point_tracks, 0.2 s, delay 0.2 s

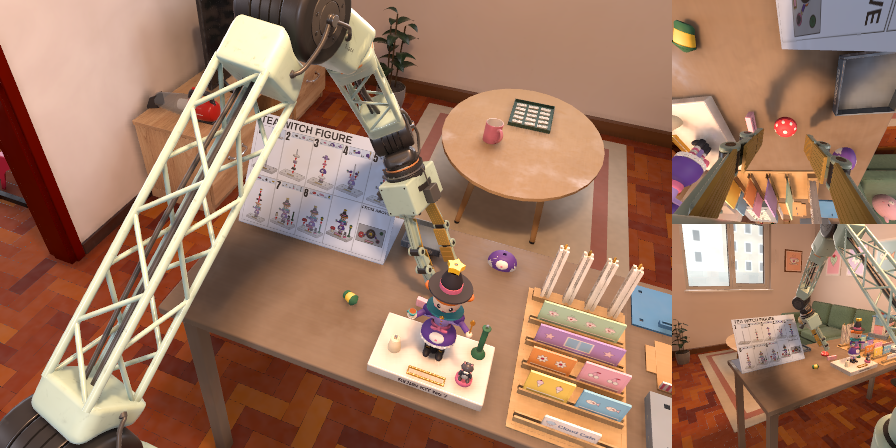R 244 94 1237, 38 86 35, 60 -51 62, 80. Camera 956, 3 -75 -66
0: (421.8, 219.1, 1.195)
1: (427.7, 274.6, 1.206)
2: (447.7, 251.0, 1.268)

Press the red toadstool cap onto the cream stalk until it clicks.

0: (420.9, 219.7, 1.199)
1: (426.7, 275.0, 1.211)
2: (446.6, 251.2, 1.273)
